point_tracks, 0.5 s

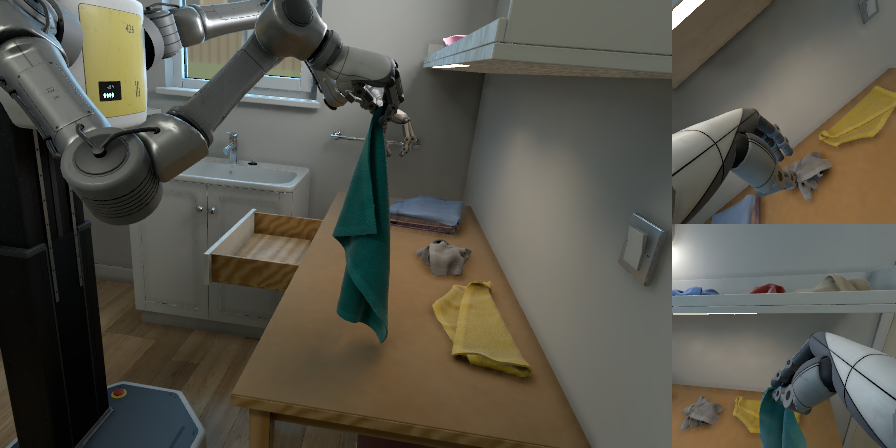R 87 -209 828, 28 56 78, 95 -2 -32, 0, tips 17 40 134, 27 54 136, 9 53 136, -11 52 132. L 169 -206 1285, 9 95 31, -96 1 26, 22, tips 15 -32 134, 25 -69 135, 7 -70 135, -11 -69 132. Base. Camera 1363, 8 -94 -33
0: (368.1, 52.3, 0.734)
1: (377.3, 109.0, 0.831)
2: (388.0, 107.8, 0.825)
3: (0.017, 0.040, 0.134)
4: (0.027, 0.054, 0.136)
5: (0.009, 0.053, 0.136)
6: (-0.011, 0.052, 0.132)
10: (392.2, 107.0, 1.248)
11: (387.2, 150.8, 1.290)
12: (401.9, 150.0, 1.279)
13: (0.015, -0.032, 0.134)
14: (0.025, -0.069, 0.135)
15: (0.007, -0.070, 0.135)
16: (-0.011, -0.069, 0.132)
base: (0.000, 0.000, 0.000)

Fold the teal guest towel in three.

0: (369.7, 34.8, 0.726)
1: (378.8, 94.1, 0.823)
2: (389.7, 92.8, 0.816)
3: (0.021, 0.073, 0.119)
4: (0.019, 0.033, 0.126)
5: (0.005, 0.041, 0.130)
6: (-0.011, 0.051, 0.132)
10: (393.3, 97.2, 1.239)
11: (388.3, 141.6, 1.281)
12: (403.1, 140.8, 1.271)
